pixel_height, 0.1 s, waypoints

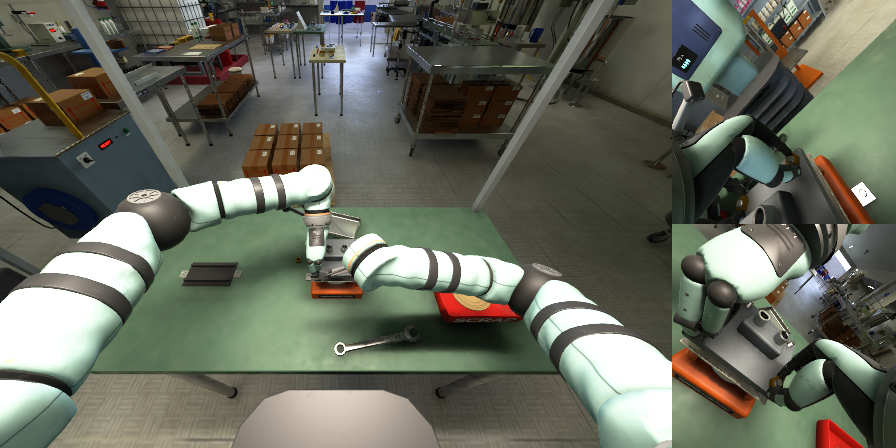R 54 478 299, 0 100 1, 10 -1 99, 7, tips 14 26 104, 13 53 105, 5 38 52. L -49 477 300, 0 100 -1, -8 1 100, 7, tips 12 -26 104, 13 -53 105, 5 -38 52. Base. Head 0 42. Camera 598, 0 73 69, 100 0 0

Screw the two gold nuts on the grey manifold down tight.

R357267122500487500501t500500500i500499500m500500501 L315267122500485500500t500499500i500500500m500500501 B500500500 E498500
